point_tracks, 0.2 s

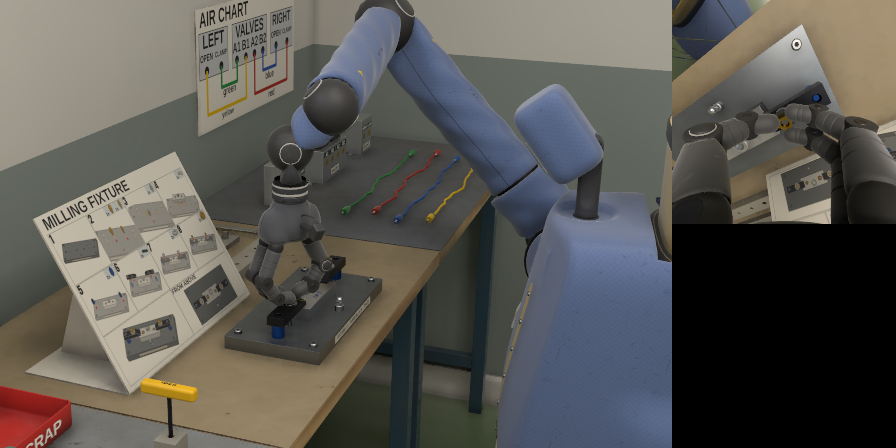R -78 126 1739, -2 94 33, -82 17 -54, 5, tips 0 -17 158, 15 10 160, -15 11 160. Base. Camera 766, 2 -94 -33
0: (289.0, 230.7, 1.700)
1: (295.0, 295.7, 1.746)
2: (282.5, 298.9, 1.733)
3: (0.000, -0.017, 0.158)
4: (0.015, 0.010, 0.160)
5: (-0.015, 0.011, 0.160)
base: (0.000, 0.000, 0.000)

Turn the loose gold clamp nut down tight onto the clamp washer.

0: (289.0, 231.1, 1.701)
1: (295.7, 295.5, 1.749)
2: (281.9, 299.9, 1.731)
3: (0.000, -0.020, 0.158)
4: (0.015, 0.014, 0.160)
5: (-0.015, 0.014, 0.160)
